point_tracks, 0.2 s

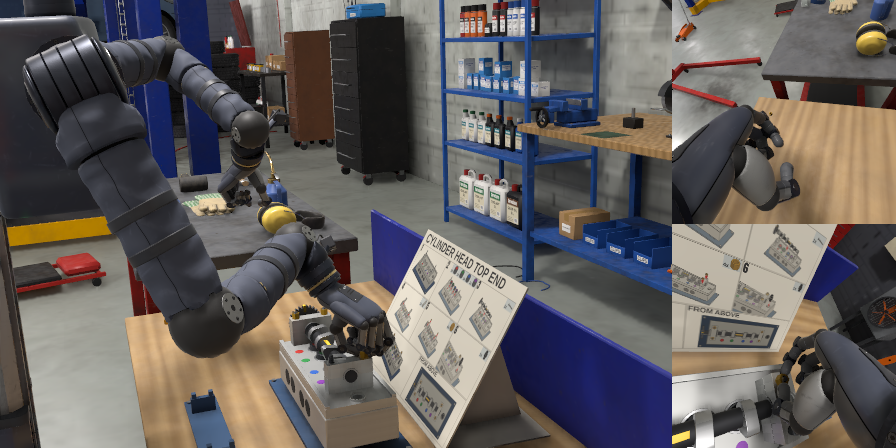R 46 223 1318, 5 97 24, 94 4 -34, 2, tips 16 34 106, 21 58 108, 6 44 68, -10 41 60, -21 40 55. L -170 -34 1706, 35 82 46, 78 2 -63, 12, tips 17 -28 106, 17 -66 108, 6 -44 74, -10 -40 66, -21 -39 59. Base. Camera 1452, -5 -97 -23
0: (359.9, 289.0, 1.289)
1: (356.6, 357.4, 1.321)
2: (369.4, 358.6, 1.314)
3: (0.016, 0.034, 0.106)
4: (0.021, 0.058, 0.108)
5: (0.006, 0.044, 0.068)
6: (-0.010, 0.041, 0.060)
7: (-0.021, 0.040, 0.055)
10: (232.5, 159.2, 1.651)
11: (260.7, 207.2, 1.696)
12: (250.1, 207.1, 1.716)
13: (0.017, -0.028, 0.106)
14: (0.017, -0.066, 0.108)
15: (0.006, -0.044, 0.074)
16: (-0.010, -0.040, 0.066)
17: (-0.021, -0.039, 0.059)
base: (0.000, 0.000, 0.000)

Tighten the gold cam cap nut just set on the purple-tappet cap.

0: (359.8, 289.4, 1.290)
1: (357.7, 357.7, 1.323)
2: (368.5, 359.6, 1.313)
3: (0.017, 0.038, 0.104)
4: (0.020, 0.053, 0.106)
5: (0.006, 0.044, 0.067)
7: (-0.022, 0.040, 0.055)
10: (232.9, 159.3, 1.652)
11: (261.0, 207.4, 1.697)
12: (250.4, 207.2, 1.716)
13: (0.017, -0.027, 0.106)
14: (0.017, -0.067, 0.108)
